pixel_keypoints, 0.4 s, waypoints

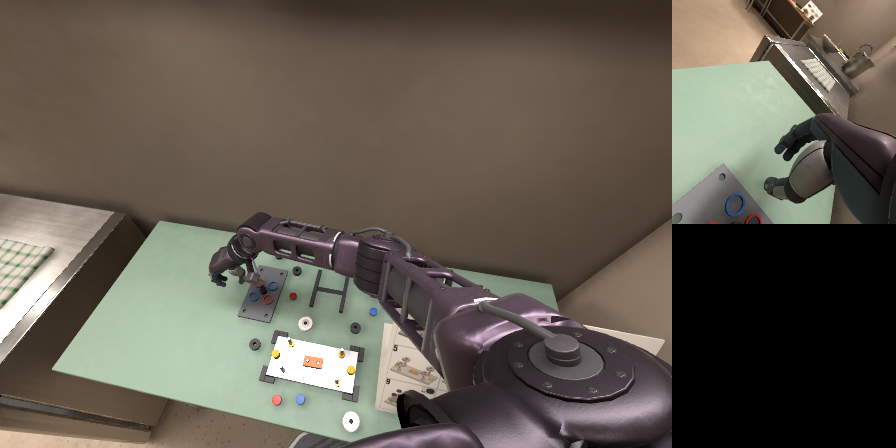R -249 135 719, 0 62 78, -100 0 1, 28, tips 13 19 104, 20 60 106, 5 60 105, -8 34 55, -18 33 50. Base. Camera 757, 0 -62 -78

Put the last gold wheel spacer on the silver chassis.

R379542501407583500384583501t500500500i500500500m500500500r500500500l500500499 B492476525
